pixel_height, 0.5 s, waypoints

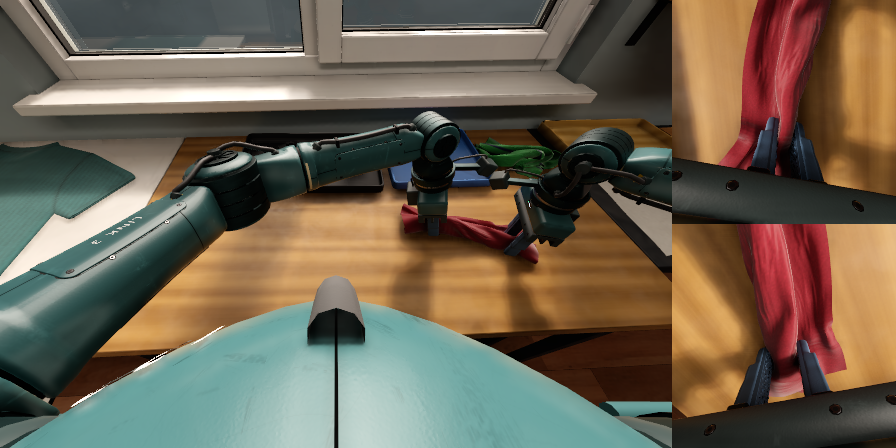R 351 416 283, 0 100 0, 24 0 97, 28. L 205 414 323, 28 96 -7, -26 0 -97, 14. Base. Head 0 52. Camera 431, 0 78 62, 100 0 0

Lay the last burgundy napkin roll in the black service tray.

R510241014500501500494 L432225016500499501496 B500500500 E500500
